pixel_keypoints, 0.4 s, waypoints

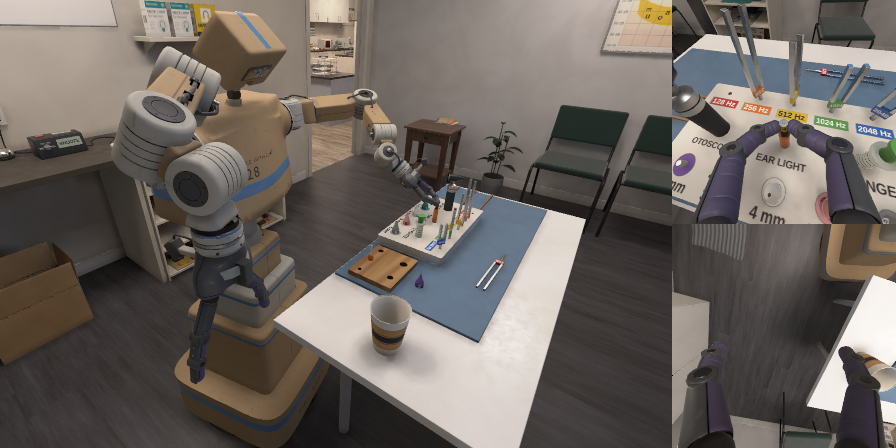R -145 154 502, -2 87 49, 41 -44 80, 126, tips 0 -74 146, 0 74 147. L 340 -76 1195, 73 68 3, -38 45 -81, 5, tips 0 11 146, 0 -11 146. Base. Camera 634, 2 -87 -49

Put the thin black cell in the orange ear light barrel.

R387557500 L572434504598470508598468501t500493497i500510496 B500500500
